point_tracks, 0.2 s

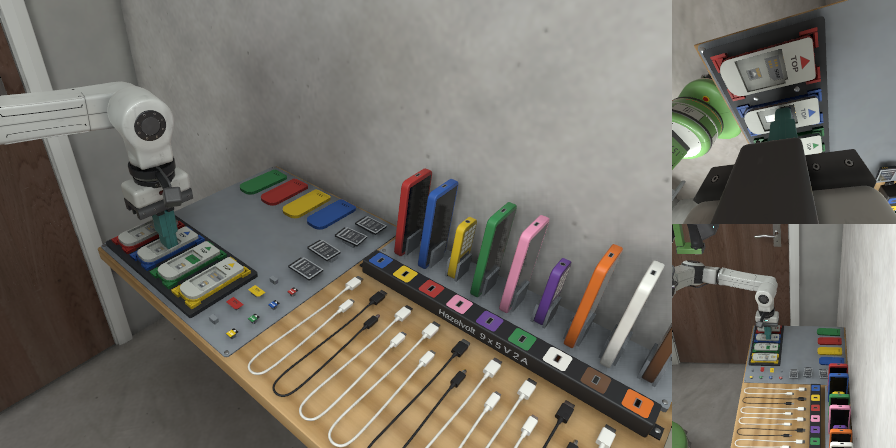R -291 26 848, -2 82 58, 70 -40 59, 0. Base. Camera 544, 2 -82 -58
0: (154.2, 177.8, 0.779)
1: (162.2, 240.3, 0.842)
2: (172.6, 235.6, 0.854)
base: (0.000, 0.000, 0.000)

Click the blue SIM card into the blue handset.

0: (153.7, 174.4, 0.775)
1: (153.2, 241.3, 0.828)
2: (180.6, 229.0, 0.859)
